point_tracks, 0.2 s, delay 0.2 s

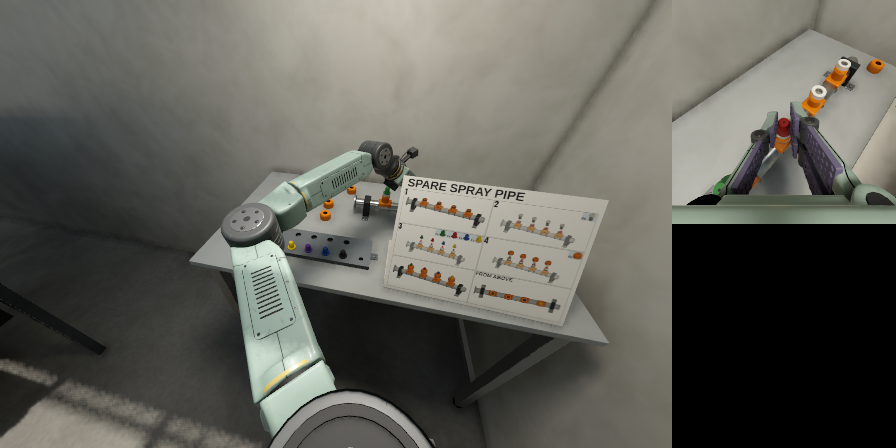R 267 -120 754, 68 24 70, 48 57 -67, 15. Base. Camera 533, 0 -76 -65
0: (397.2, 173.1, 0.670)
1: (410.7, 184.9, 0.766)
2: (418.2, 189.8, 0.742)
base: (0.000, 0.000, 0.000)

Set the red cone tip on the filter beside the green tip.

0: (397.0, 173.6, 0.672)
1: (409.2, 184.5, 0.771)
2: (419.4, 191.1, 0.739)
